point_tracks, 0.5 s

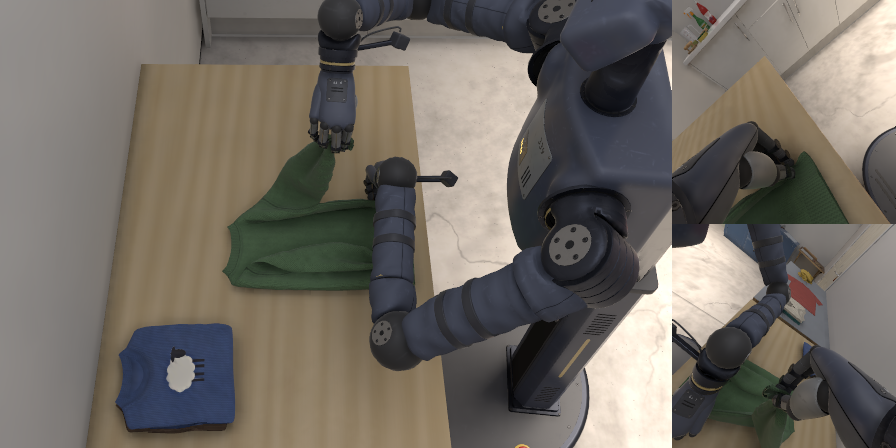R 9 -144 1360, -4 54 84, -5 84 -54, 0, tips 14 37 125, 19 53 126, 6 51 127, -13 47 122, -28 49 109. L 114 -47 1595, -4 61 79, 3 79 -61, 0, tips 16 -41 126, 21 -55 127, 3 -49 127, -13 -47 121, -28 -49 109. Base. Camera 1327, 4 -54 -84
0: (343.6, 95.5, 1.260)
1: (340.5, 137.3, 1.366)
2: (340.0, 146.1, 1.355)
3: (0.014, 0.037, 0.125)
4: (0.019, 0.053, 0.126)
5: (0.006, 0.051, 0.127)
6: (-0.013, 0.047, 0.122)
7: (-0.028, 0.049, 0.109)
10: (395.4, 161.1, 1.500)
11: (390.0, 203.9, 1.589)
12: (389.3, 196.5, 1.601)
13: (0.016, -0.041, 0.126)
14: (0.021, -0.055, 0.127)
15: (0.003, -0.049, 0.127)
16: (-0.013, -0.047, 0.121)
17: (-0.028, -0.049, 0.109)
base: (0.000, 0.000, 0.000)

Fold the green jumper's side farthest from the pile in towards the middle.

0: (344.0, 103.1, 1.251)
1: (341.6, 144.2, 1.358)
2: (340.4, 153.1, 1.347)
3: (0.018, 0.067, 0.112)
4: (0.019, 0.037, 0.120)
5: (0.005, 0.040, 0.121)
6: (-0.013, 0.048, 0.122)
10: (397.4, 167.1, 1.477)
11: (390.9, 204.0, 1.575)
12: (390.3, 195.7, 1.585)
13: (0.018, -0.074, 0.112)
14: (0.020, -0.037, 0.119)
15: (0.005, -0.039, 0.122)
17: (-0.028, -0.050, 0.109)
